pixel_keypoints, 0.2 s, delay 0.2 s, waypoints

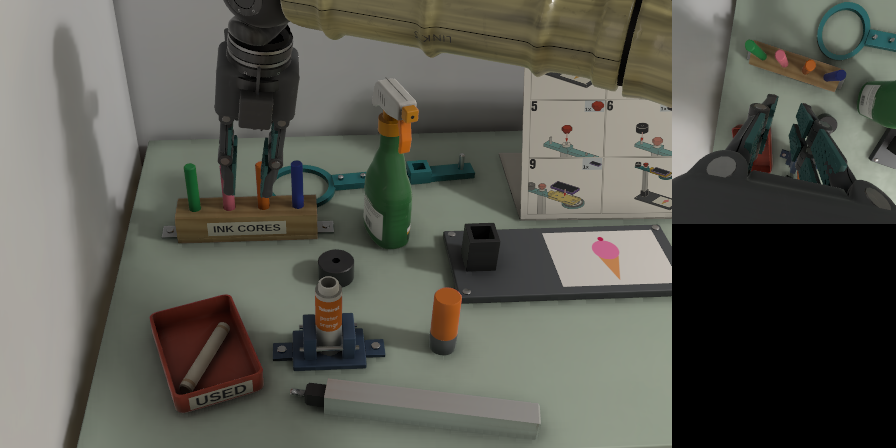R -96 -60 908, -14 71 69, 99 6 14, 28. Camera 663, 0 -78 -62

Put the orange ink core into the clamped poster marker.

R429280513402386531447382534
